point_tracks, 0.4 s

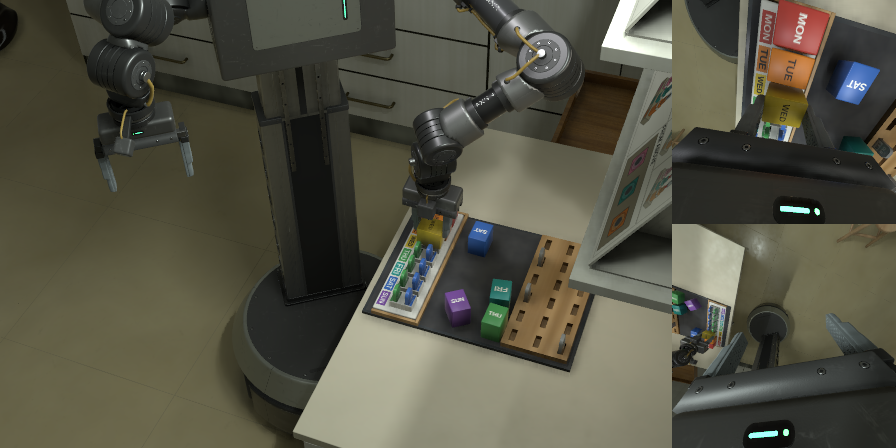R -291 -77 1622, 7 70 72, -97 20 -10, 110. L 195 6 2103, 5 63 77, 92 27 -28, 51. Base. Camera 1606, -7 -70 -71
0: (133.4, 114.9, 1.536)
1: (190.4, 165.6, 1.628)
2: (108.1, 182.0, 1.615)
10: (431.8, 187.2, 2.010)
11: (447.3, 230.7, 2.093)
12: (414.4, 221.3, 2.113)
base: (0.000, 0.000, 0.000)

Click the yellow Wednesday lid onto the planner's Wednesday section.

0: (133.3, 114.6, 1.536)
1: (190.2, 165.4, 1.628)
2: (108.0, 181.8, 1.615)
10: (430.6, 187.9, 2.018)
11: (443.4, 230.6, 2.103)
12: (415.8, 222.7, 2.119)
